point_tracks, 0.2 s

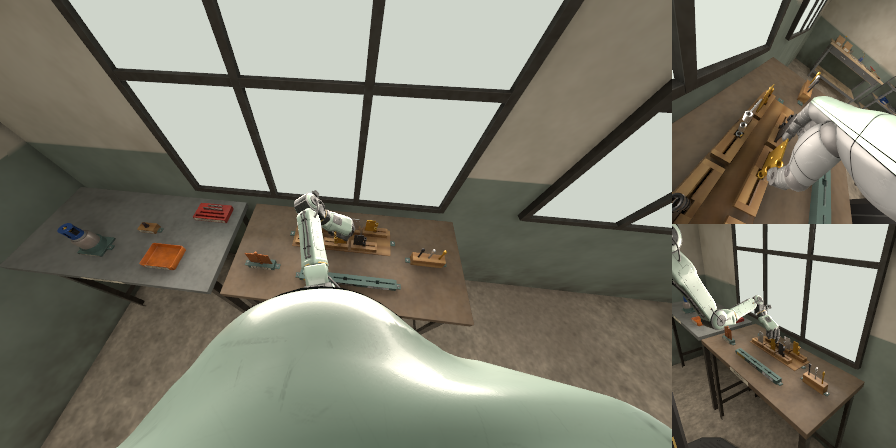R 23 43 990, 1 50 87, 99 9 -6, 34, tips 19 18 149, 19 90 150, 8 53 81, -13 49 73. Base. Camera 1795, 0 -56 -83
0: (340.6, 218.8, 0.886)
1: (334.1, 232.3, 0.991)
2: (346.2, 233.4, 0.988)
3: (0.019, 0.018, 0.149)
4: (0.019, 0.090, 0.150)
5: (0.008, 0.053, 0.081)
6: (-0.013, 0.049, 0.073)
base: (0.000, 0.000, 0.000)

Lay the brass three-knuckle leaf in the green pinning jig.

0: (340.6, 217.8, 0.880)
1: (335.7, 231.6, 0.985)
2: (344.6, 232.4, 0.983)
3: (0.020, 0.026, 0.148)
4: (0.020, 0.082, 0.149)
5: (0.008, 0.053, 0.078)
6: (-0.013, 0.050, 0.070)
